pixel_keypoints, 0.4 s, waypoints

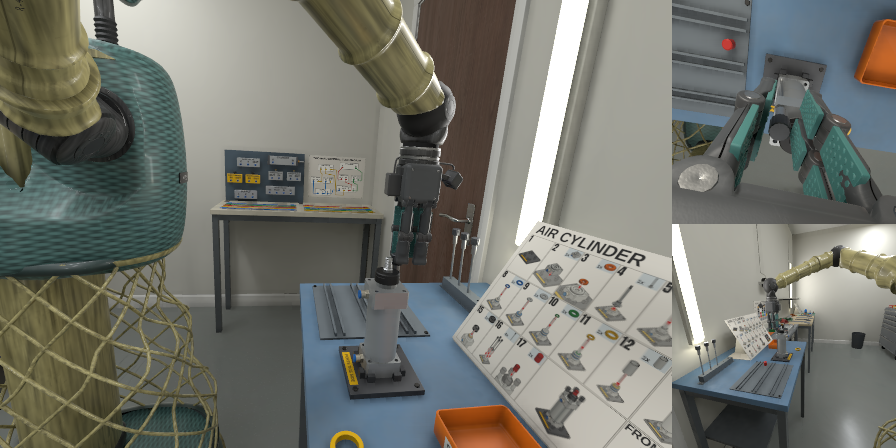R 125 45 529, -6 97 22, 3 22 -97, 26. Base. Camera 376, 6 -97 -22

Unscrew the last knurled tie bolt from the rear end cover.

R578435474576537466563545486 B500500500
